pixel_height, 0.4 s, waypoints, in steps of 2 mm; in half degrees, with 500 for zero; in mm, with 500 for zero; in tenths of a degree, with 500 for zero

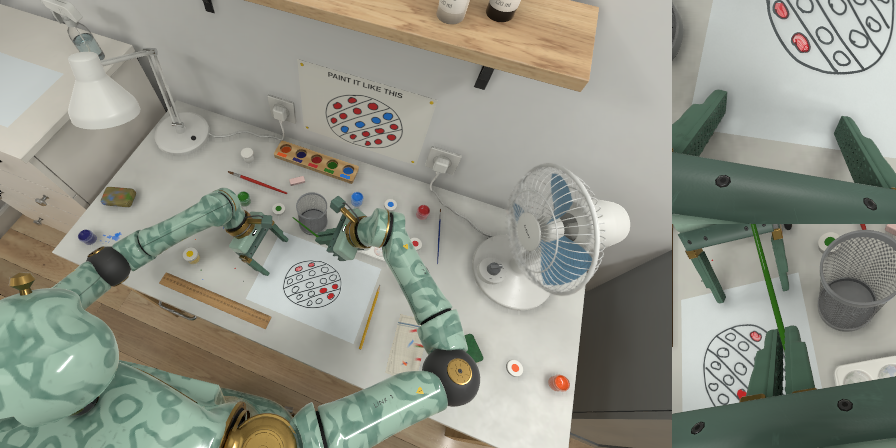R -25 829 387, -63 73 25, 37 0 93, 5. L -156 933 386, 50 84 -22, -41 0 -91, 96. Base. Camera 1700, 1 89 46, 100 -1 0

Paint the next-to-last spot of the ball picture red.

R361204441509567510496 L273254380500500501500 B500500500
